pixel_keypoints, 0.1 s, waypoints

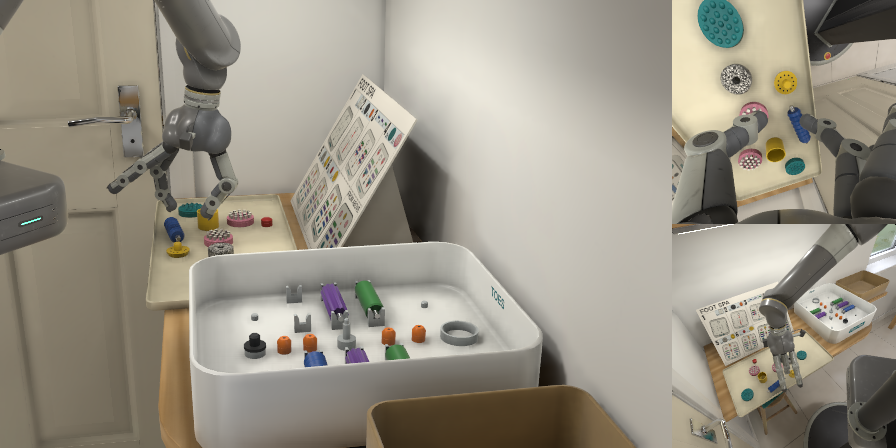R -256 -37 1438, -17 92 35, -98 -20 5, 42, tips 0 -34 176, 30 125 157, 0 31 178, -30 125 157. Base. Camera 539, 0 -94 -34

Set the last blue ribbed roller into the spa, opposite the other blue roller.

R346370541355467542323464529t500501500i500499501m500500500r500500500 B500500500
